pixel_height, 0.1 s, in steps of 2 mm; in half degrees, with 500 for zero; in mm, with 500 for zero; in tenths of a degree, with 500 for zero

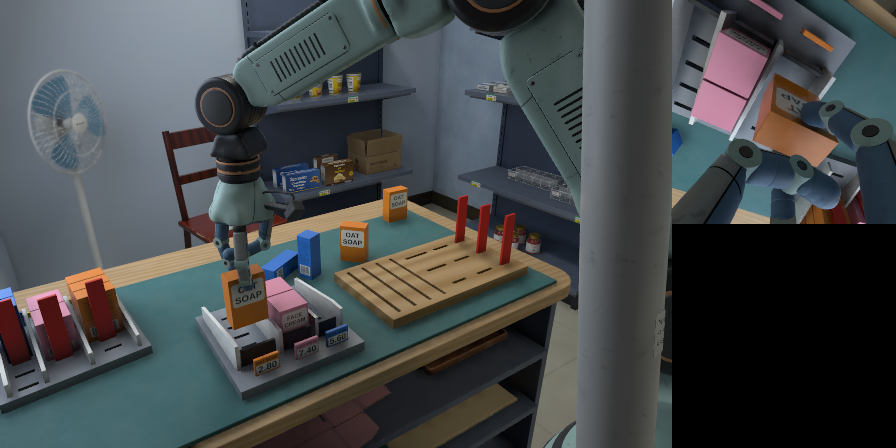R -140 355 649, -1 100 0, -86 -1 -52, 35, tips 0 29 103, 21 11 149, -22 11 149. Base. Camera 1378, -1 40 92, 100 3 0

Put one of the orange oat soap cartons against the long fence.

R248273509501500500485i497499499m504499499 B500500500
